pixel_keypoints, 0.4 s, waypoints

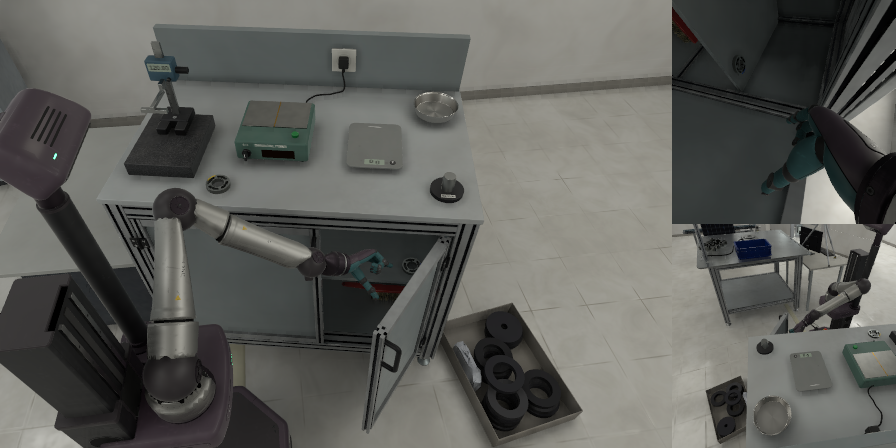R 130 156 1294, 75 63 20, 40 -68 62, 72, tips 15 -12 123, 16 105 124, 6 44 74, -10 40 66, -22 39 60. Camera 1341, 0 -67 -74

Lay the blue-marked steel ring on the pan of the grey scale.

R513573557538627559548594553t500500500i500500500m500499501r500500500l500500500
